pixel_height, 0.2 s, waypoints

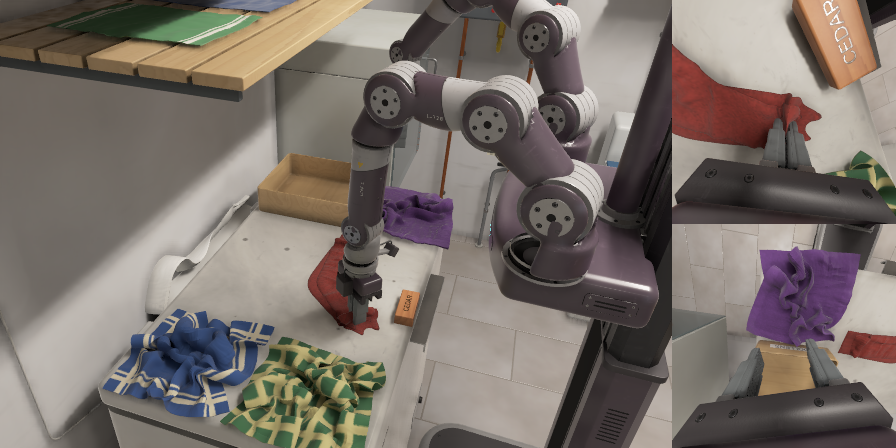R 179 603 1357, 0 100 -1, 1 -1 -100, 60. L 63 796 876, 0 100 -1, 50 0 -86, 7. Base. Camera 812, 1 54 84, 100 -2 0

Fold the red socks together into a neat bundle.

R397137209 L356314017500501500498 B500500500
